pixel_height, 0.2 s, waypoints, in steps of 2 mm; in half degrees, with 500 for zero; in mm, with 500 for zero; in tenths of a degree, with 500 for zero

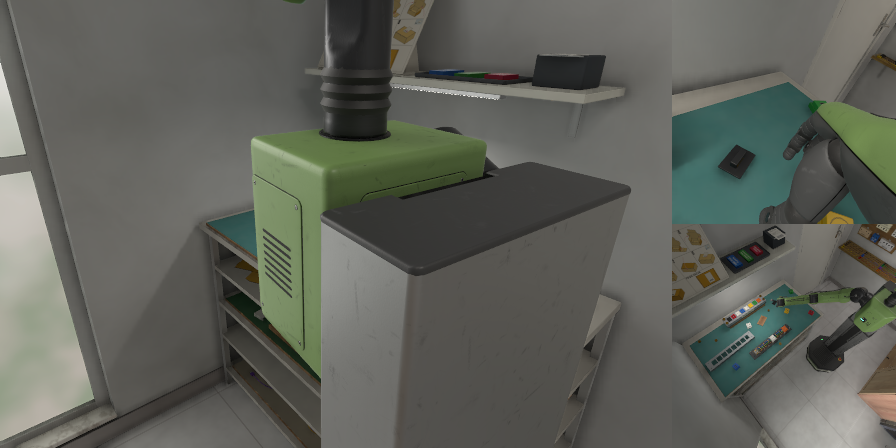R 366 567 1076, 12 97 22, 92 -3 -38, 38, tips 15 11 124, 15 83 126, 7 43 74, -10 40 66. Base. Camera 1483, 1 40 92, 100 -1 0

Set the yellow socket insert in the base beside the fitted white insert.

R461260458500500496501t501500500i500500499m500500500r500500499 B500500500
